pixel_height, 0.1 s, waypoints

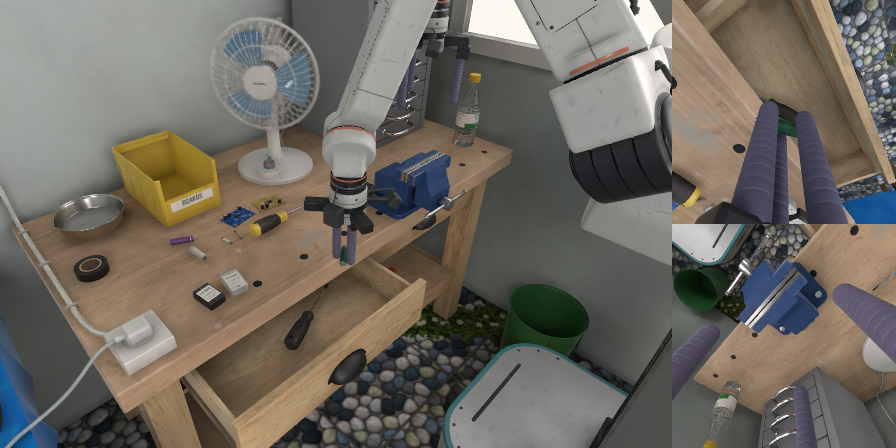R 181 322 915, 0 100 0, -72 0 -69, 116. L 24 555 674, 0 100 1, 42 1 -91, 21. Camera 763, 0 58 81, 100 -1 0

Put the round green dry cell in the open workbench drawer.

R420095440 L346294123499472500479
